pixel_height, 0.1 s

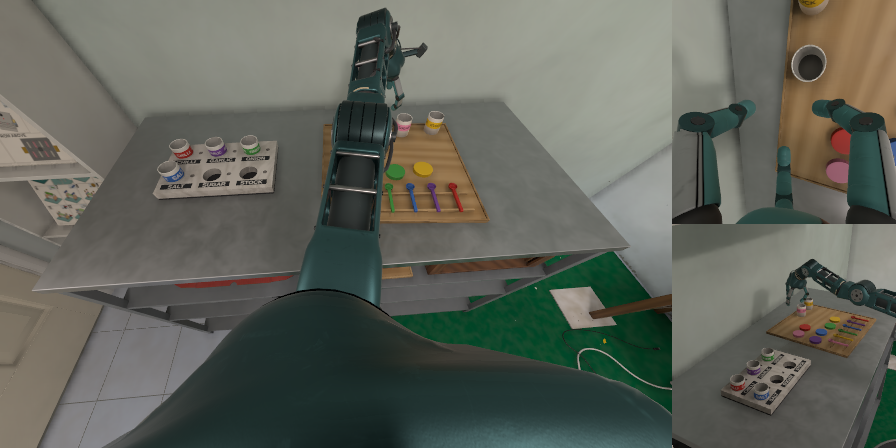R 148 368 701, 17 94 29, -40 33 -86, 75, tips 0 -46 152, 40 23 152, -40 23 153. Base. Camera 496, 0 84 54, 100 0 0

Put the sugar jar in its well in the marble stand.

R400096127510503496501t500500500i500500500m500500500 B500500500
